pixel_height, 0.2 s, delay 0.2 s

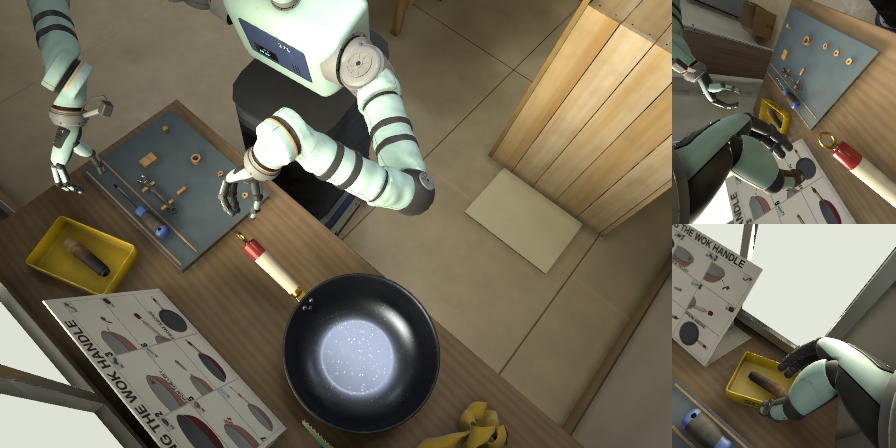R -445 856 502, 29 93 -21, -59 0 -80, 42, tips 12 12 105, 17 67 105, 4 67 105. L -125 815 418, -1 83 -55, 87 -26 -42, 25, tips 12 -21 104, 18 -59 105, 3 -59 105. Base. Camera 1070, 6 90 44, 100 -6 0

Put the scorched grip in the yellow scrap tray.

done
